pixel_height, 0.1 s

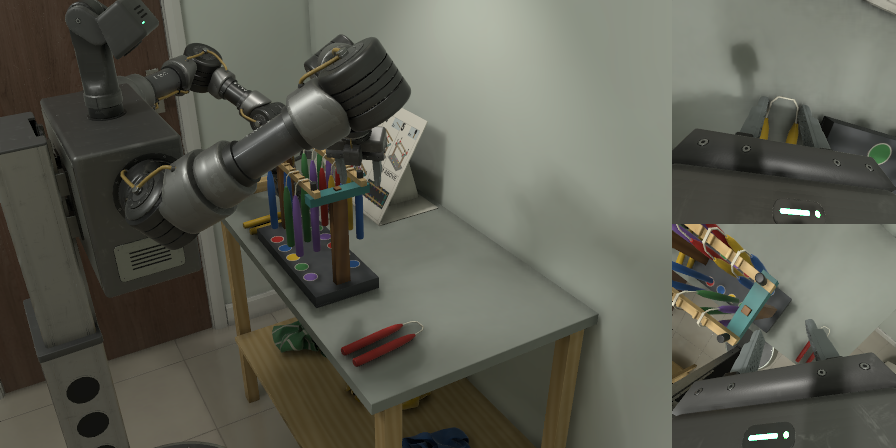R 23 591 1261, 7 94 34, 97 1 -23, 58. L -136 888 1701, 26 95 15, 52 0 -85, 43. Base. Camera 904, -2 48 88, 100 4 0

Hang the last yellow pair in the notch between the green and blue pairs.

R359177313500500500500 L300208018500500501498 B500500500
